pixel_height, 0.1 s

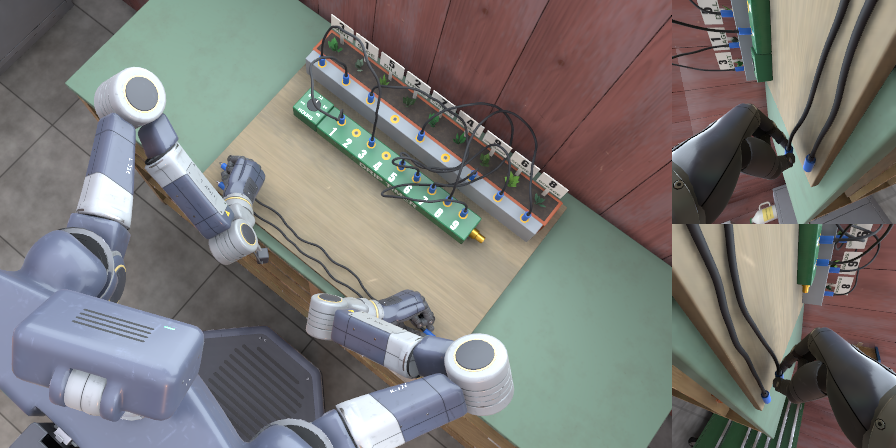R 181 1322 162, 61 62 -49, 62 1 78, 1, tips 14 36 124, 16 58 126, 7 45 63, -10 41 57, -22 41 51. L -212 1320 491, -57 62 54, -69 0 -73, 0, tips 15 -36 124, 16 -58 126, 7 -45 63, -10 -42 56, -22 -41 51. Base. Camera 1363, 1 96 28, 100 -1 0

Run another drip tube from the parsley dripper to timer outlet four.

R423325077506498510499t501508498i501490497m500500500r500502499l501499500 L231168077491502493501t501493498i501509497m500499499r499499499l500499499 B500500500
